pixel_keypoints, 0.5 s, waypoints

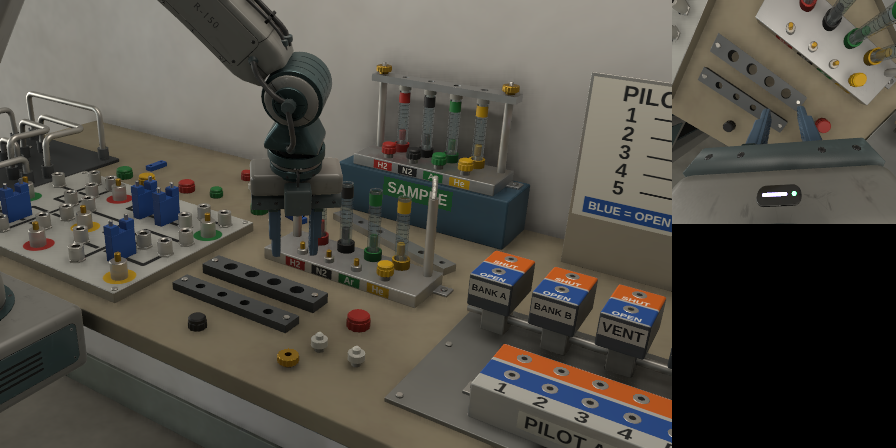R -54 27 984, -5 81 59, 99 -3 12, 37. Base. Camera 1369, 3 -92 -40

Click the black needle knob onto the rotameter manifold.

R376458472351591448389570480 B500500500
